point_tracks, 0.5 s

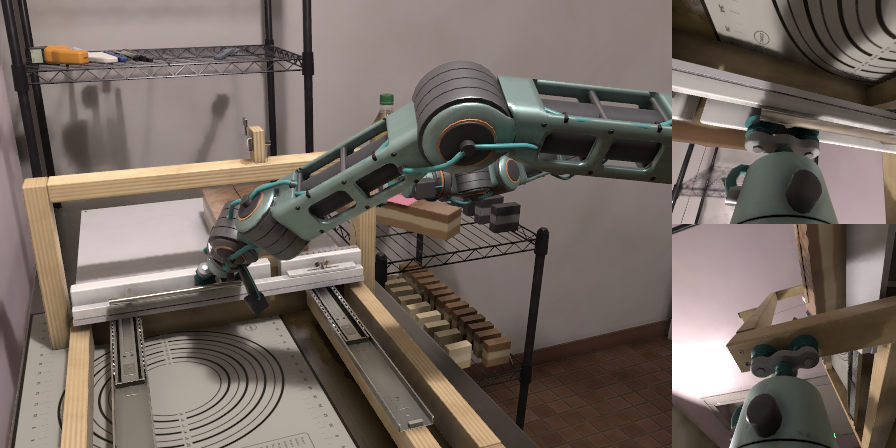R 62 -62 1096, -94 13 -31, 0 93 37, 0. L -187 78 1015, -33 36 88, -92 9 -38, 40. Camera 537, 0 -93 -36
0: (434.1, 179.1, 1.133)
1: (371.4, 181.0, 1.093)
2: (371.2, 192.1, 1.100)
10: (230.4, 248.1, 0.910)
11: (197.6, 274.9, 1.004)
12: (235.1, 270.2, 1.027)

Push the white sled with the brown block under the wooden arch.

0: (433.3, 179.9, 1.133)
1: (370.4, 181.5, 1.092)
2: (370.3, 192.7, 1.099)
10: (224.9, 242.9, 0.941)
11: (194.8, 269.9, 1.035)
12: (231.3, 265.1, 1.058)
